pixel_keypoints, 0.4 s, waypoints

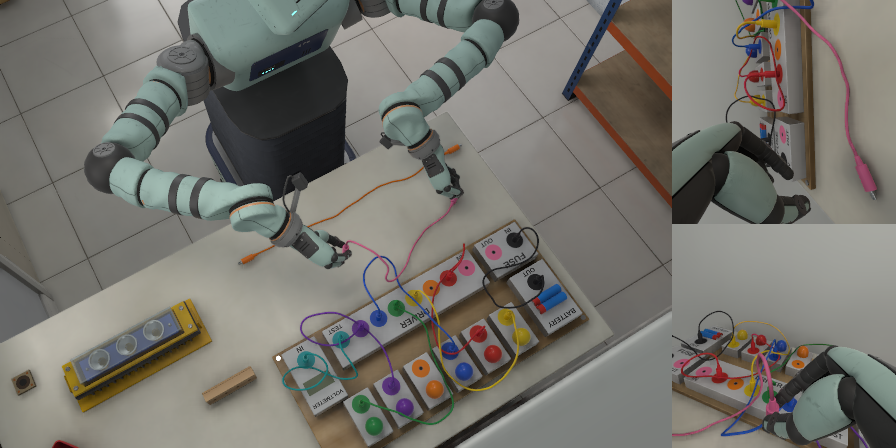R 14 45 1244, 55 1 83, 50 80 -34, 1, tips 11 29 105, 13 49 106, 5 37 56. L 246 -80 1388, 65 17 74, -18 -91 37, 10, tips 13 -23 104, 13 -55 105, 5 -37 62. Base. Camera 2180, -1 -39 -92

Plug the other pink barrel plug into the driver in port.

R468537500505530499509540501t501507498i501493498m500500499 L591450505617436507624450509t500500500i500499500m500500500 B500500500
